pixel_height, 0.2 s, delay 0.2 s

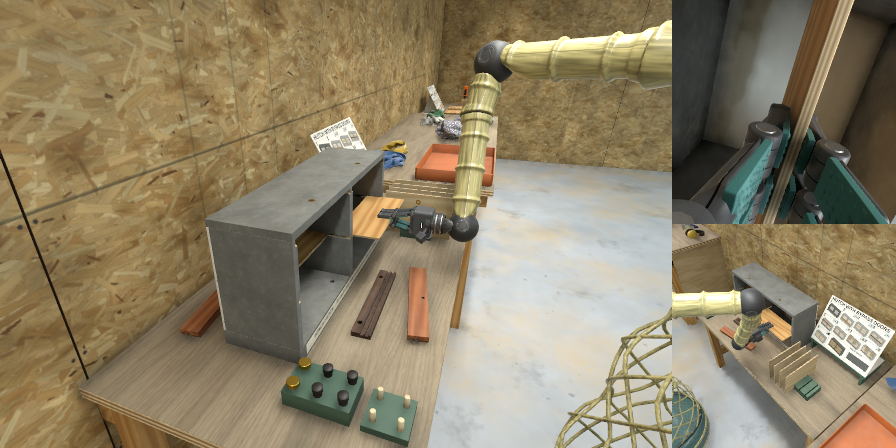R 143 468 1070, -93 0 36, 0 -100 0, 6. Base. Camera 632, -1 42 91, 100 1 0

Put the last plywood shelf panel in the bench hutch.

R360212164500500500494 B500500500
